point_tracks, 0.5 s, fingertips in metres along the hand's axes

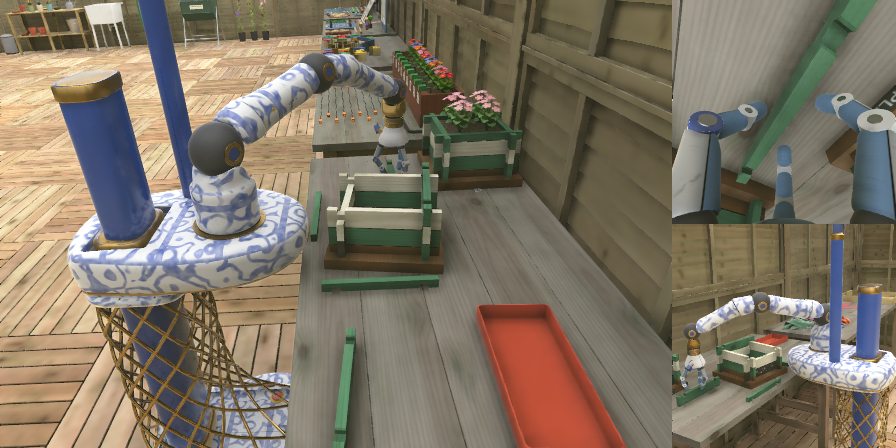R 183 -171 1506, 5 87 49, 100 -5 -3, 63, tips 0 -29 147, 38 22 147, -39 23 147. Base. Camera 661, -5 -87 -49
0: (392.6, 133.5, 1.447)
1: (379.4, 170.2, 1.507)
2: (405.4, 169.0, 1.505)
3 thumb: (0.000, -0.029, 0.147)
4 index: (0.038, 0.022, 0.147)
5 middle: (-0.039, 0.023, 0.147)
base: (0.000, 0.000, 0.000)

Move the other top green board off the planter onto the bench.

0: (399.8, 111.9, 1.337)
1: (385.3, 152.4, 1.399)
2: (413.4, 151.2, 1.394)
4 index: (0.039, 0.022, 0.147)
5 middle: (-0.038, 0.022, 0.147)
